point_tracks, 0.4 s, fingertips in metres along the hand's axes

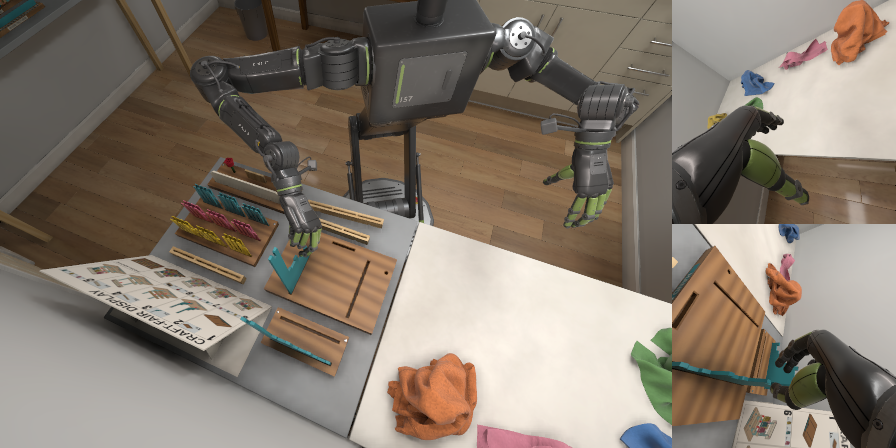R -92 56 773, -29 82 50, 76 51 -40, 22, tips 15 28 124, 24 65 125, 6 65 125, -10 40 66, -21 39 59. L 525 -53 731, 3 46 89, -13 -88 46, 96, tips 15 12 123, 21 -106 124, 4 -106 125, -13 -107 122, -28 -104 102. Base. Camera 876, -3 -47 -88
0: (310.0, 204.5, 0.713)
1: (292.2, 240.8, 0.781)
2: (304.4, 249.9, 0.765)
3 thumb: (0.015, 0.028, 0.124)
4 index: (0.024, 0.065, 0.125)
5 middle: (0.006, 0.065, 0.125)
6 ring: (-0.010, 0.040, 0.066)
7 little: (-0.021, 0.039, 0.059)
10: (594.0, 169.1, 0.625)
11: (547.2, 180.6, 0.758)
12: (570.0, 222.2, 0.704)
13 thumb: (0.015, 0.012, 0.123)
14 index: (0.021, -0.106, 0.124)
15 middle: (0.004, -0.106, 0.125)
16 ring: (-0.013, -0.107, 0.122)
17 little: (-0.028, -0.104, 0.102)
base: (0.000, 0.000, 0.000)

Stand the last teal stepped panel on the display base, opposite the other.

0: (322.1, 216.4, 0.684)
1: (298.3, 246.3, 0.761)
2: (307.0, 259.1, 0.741)
4 index: (0.024, 0.066, 0.125)
6 ring: (-0.010, 0.040, 0.065)
10: (594.1, 169.0, 0.625)
11: (547.2, 180.5, 0.758)
12: (570.0, 222.1, 0.704)
